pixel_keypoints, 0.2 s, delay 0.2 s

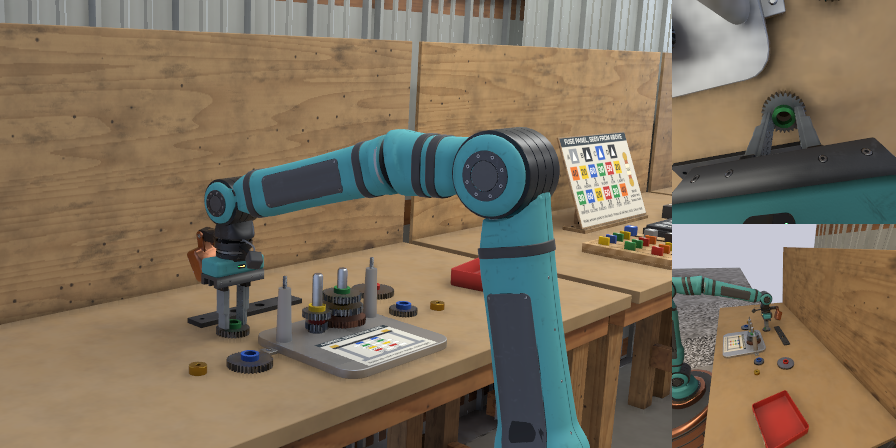R -190 177 1604, -3 98 20, -70 12 -70, 31. Camera 525, 3 -98 -20

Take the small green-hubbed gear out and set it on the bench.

R397549500409638503383648497
